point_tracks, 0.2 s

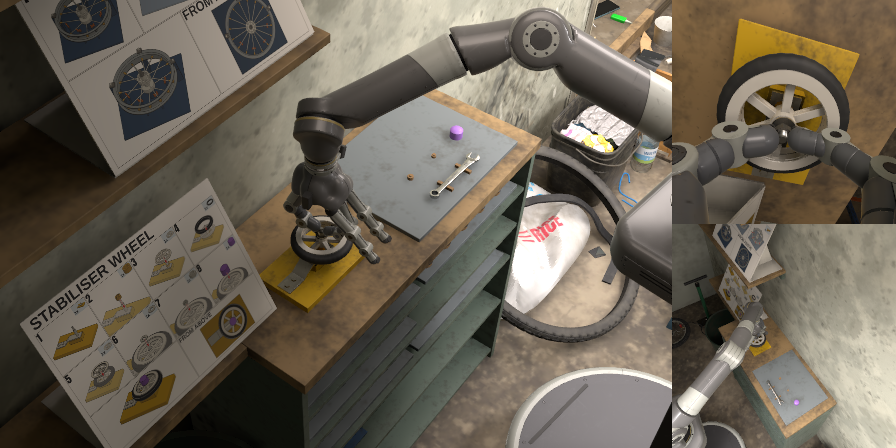R -27 14 1824, 0 69 73, 90 32 -30, 6, tips 0 -16 159, 30 122 160, 0 13 161, -30 125 157. Camera 1424, 0 -69 -73
0: (320.3, 186.4, 1.736)
1: (315.2, 227.8, 1.828)
2: (327.1, 232.1, 1.820)
3: (0.000, -0.016, 0.159)
4: (0.030, 0.122, 0.160)
5: (0.000, 0.013, 0.161)
6: (-0.030, 0.125, 0.157)

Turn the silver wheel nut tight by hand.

0: (320.3, 186.4, 1.736)
1: (317.0, 227.9, 1.827)
2: (325.3, 232.1, 1.820)
3: (0.000, -0.015, 0.157)
4: (0.030, 0.125, 0.157)
5: (0.000, 0.010, 0.159)
6: (-0.030, 0.124, 0.158)
